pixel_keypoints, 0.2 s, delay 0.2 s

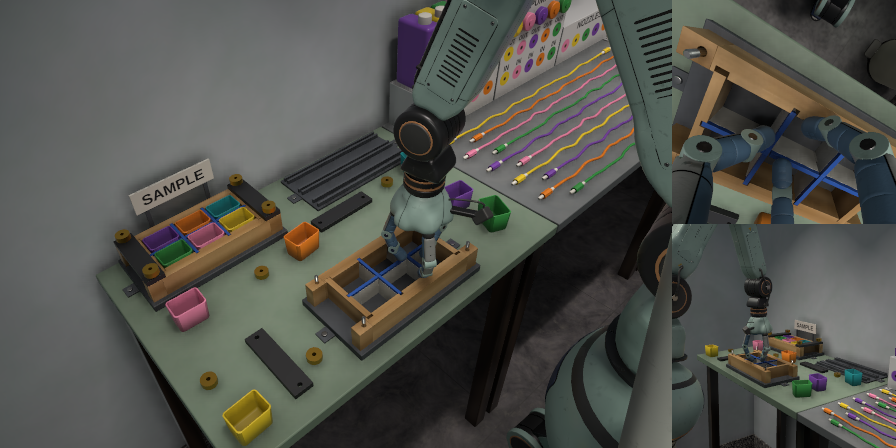R 132 53 888, 4 73 68, -76 46 -45, 30, tips 0 -17 146, 24 11 149, -22 11 148. Base. Camera 1496, -5 -74 -67

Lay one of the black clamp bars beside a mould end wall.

R557464451572532463536569447t500481500i508508498m489508498 B500500500
